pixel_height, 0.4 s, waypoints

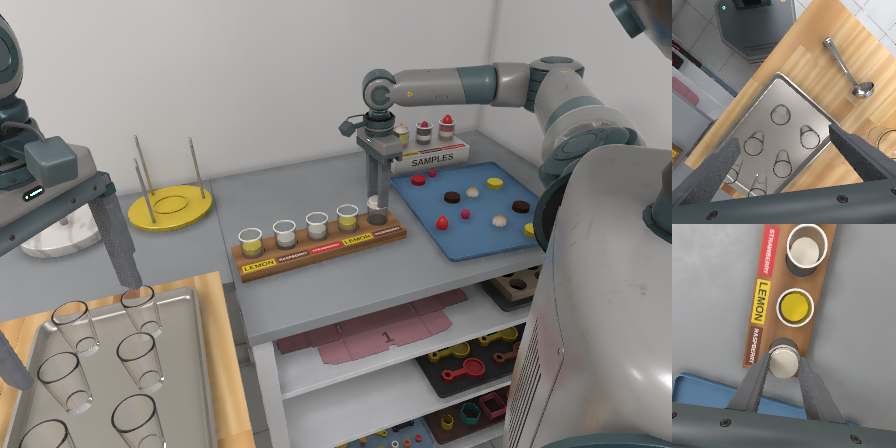R 80 549 922, 0 100 0, -41 0 91, 41. L -270 323 319, 0 100 0, -37 0 -93, 128. Base. Camera 637, -2 56 83, 100 4 0

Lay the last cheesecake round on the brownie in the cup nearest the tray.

R377197085500500500513 L078319315500500500500 B500500500
